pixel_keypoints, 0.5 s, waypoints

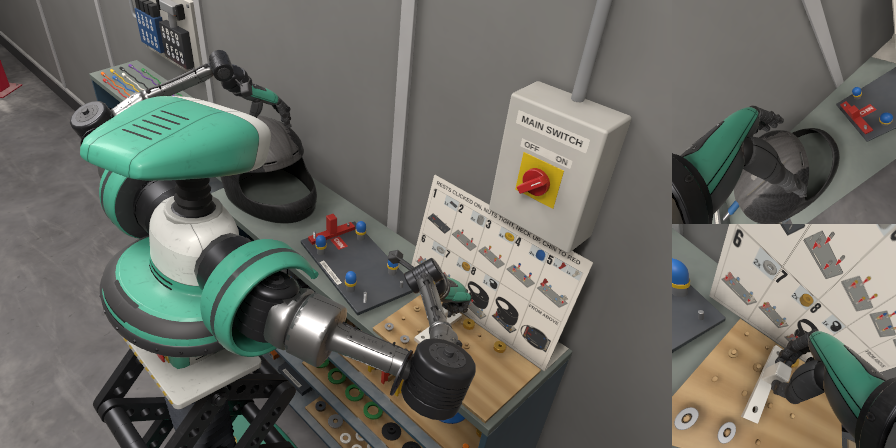R 250 211 1390, 0 79 62, 77 -39 51, 22, tips 15 26 125, 24 63 126, 7 63 126, -10 40 66, -22 39 59. L -182 -256 1584, -1 78 62, -86 32 -41, 96, tips 15 12 123, 21 -106 124, 4 -106 125, -13 -107 122, -28 -104 102. Base. Camera 1095, 0 -78 -62

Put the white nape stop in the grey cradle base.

R610573496601632500608626493t503525492i497486496m499490495r500500495l502500495 L429295500412365500451349500 B500500500
